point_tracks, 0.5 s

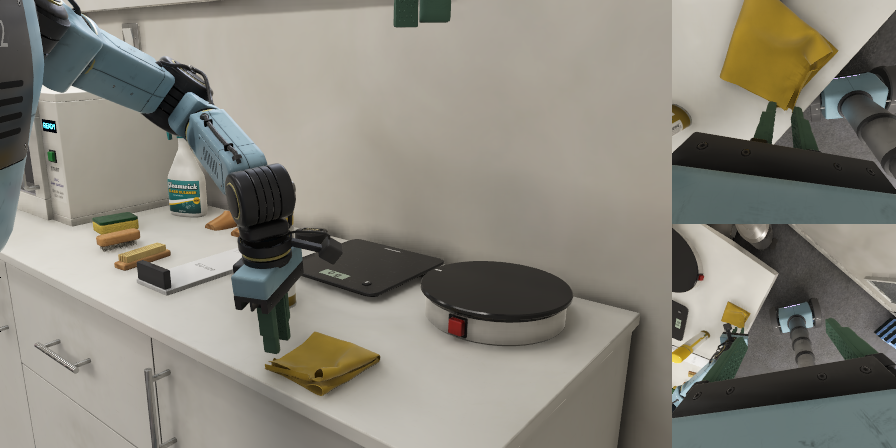R 65 -167 490, 1 96 27, 6 27 -96, 110. L -80 155 857, 6 91 40, -35 39 -85, 22. Camera 432, -1 -96 -27
0: (422.0, -165.9, 0.457)
1: (404.1, 12.4, 0.552)
2: (435.6, 2.8, 0.428)
10: (266.5, 257.8, 0.809)
11: (269.1, 345.1, 0.839)
12: (282.6, 328.0, 0.875)

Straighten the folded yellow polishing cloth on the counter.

10: (272.7, 267.1, 0.834)
11: (263.2, 357.1, 0.841)
12: (280.7, 346.2, 0.878)
